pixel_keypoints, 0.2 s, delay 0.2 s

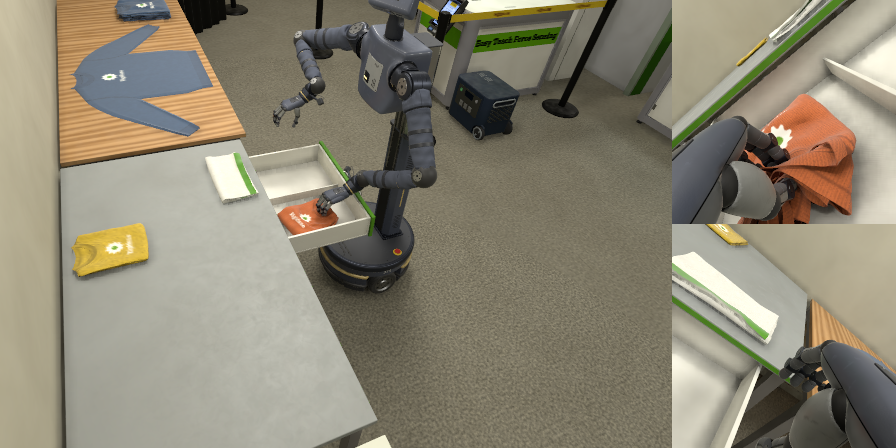R -227 -452 2037, -31 75 59, -86 4 -50, 65, tips 15 7 125, 21 87 125, 4 87 125, -13 87 122, -28 89 109. L -54 -61 1952, -40 75 53, 83 4 56, 4, tips 16 -44 122, 21 -61 125, 5 -65 124, -13 -60 122, -27 -62 109. Base. Camera 2026, 8 -72 -69

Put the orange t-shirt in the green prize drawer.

R456314500459351502440349498t500500500i500500500m500499500r500500500l500499500 L499450497490483497487482501t501492497i499508497m500501500r500500500l500500500
